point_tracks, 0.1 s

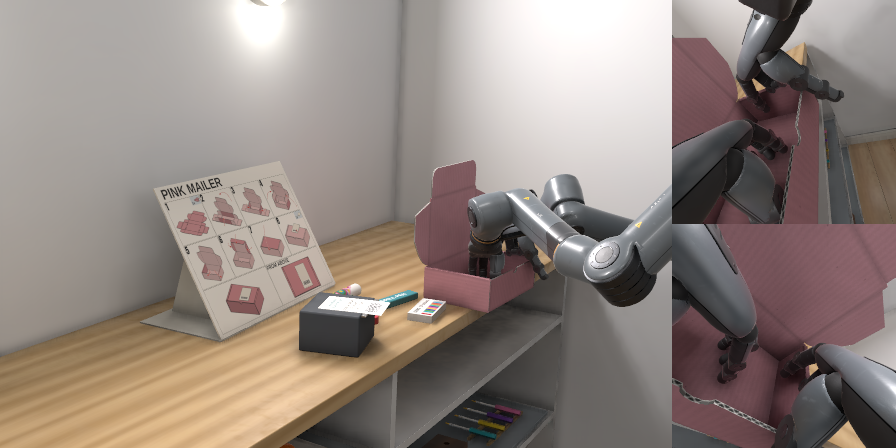R 400 96 1934, 5 92 39, -67 -26 69, 82, tips 19 -31 113, 28 97 125, 6 38 64, -13 48 117. L 331 143 1842, 5 98 22, -6 22 -97, 85, tips 15 2 125, 28 -98 125, 6 -101 123, -17 -100 121. Base. Camera 1406, 2 -98 -22
0: (515.8, 216.4, 1.887)
1: (532.8, 272.8, 1.899)
2: (495.7, 259.4, 1.969)
3: (0.019, -0.031, 0.113)
4: (0.028, 0.097, 0.125)
5: (0.006, 0.038, 0.064)
6: (-0.013, 0.048, 0.117)
10: (490.2, 235.2, 1.817)
11: (493.8, 297.5, 1.791)
12: (487.9, 283.0, 1.894)
13: (0.015, 0.002, 0.125)
14: (0.028, -0.098, 0.125)
15: (0.006, -0.101, 0.123)
16: (-0.017, -0.100, 0.121)
base: (0.000, 0.000, 0.000)

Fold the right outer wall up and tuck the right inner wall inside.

0: (515.0, 221.7, 1.897)
1: (533.9, 278.0, 1.902)
2: (496.1, 265.9, 1.976)
5: (0.006, 0.044, 0.066)
6: (-0.013, 0.047, 0.114)
10: (486.7, 238.4, 1.823)
11: (491.2, 299.3, 1.800)
12: (486.0, 288.0, 1.890)
13: (0.016, -0.009, 0.126)
14: (0.027, -0.089, 0.126)
15: (0.006, -0.092, 0.125)
16: (-0.016, -0.092, 0.121)
